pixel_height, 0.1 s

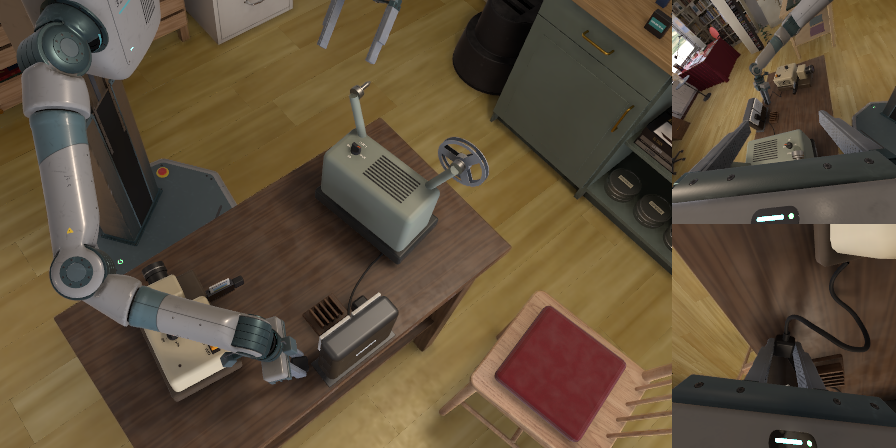R 12 1389 399, 37 93 6, -17 1 99, 35. L 93 962 970, -33 60 -73, -72 33 61, 128. Camera 1429, 6 87 49, 100 -7 0

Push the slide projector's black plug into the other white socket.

R292360066490488500490 L346048467500500500500
